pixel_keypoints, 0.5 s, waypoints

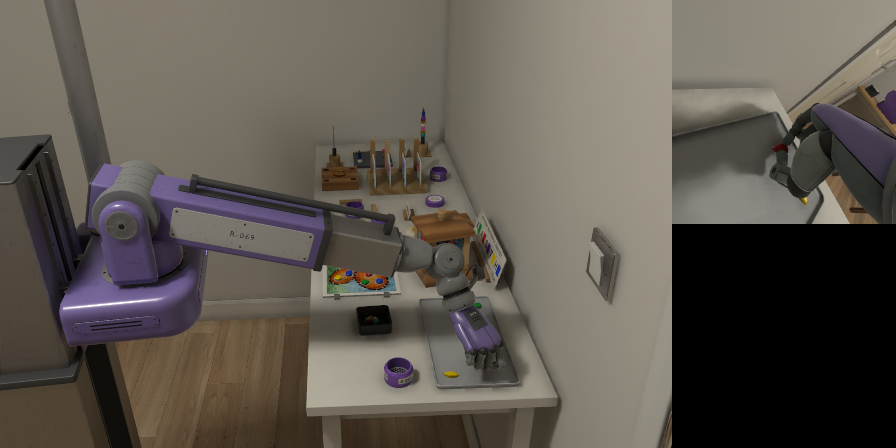R 293 289 1285, 4 88 47, 54 38 -75, 0, tips 18 34 104, 19 60 104, 7 32 72, -8 28 66, -16 31 57. Camera 887, -4 -88 -47

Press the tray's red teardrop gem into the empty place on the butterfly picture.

R629578528620648526632654528t499504497i501495497m500501498r499500497l501500500
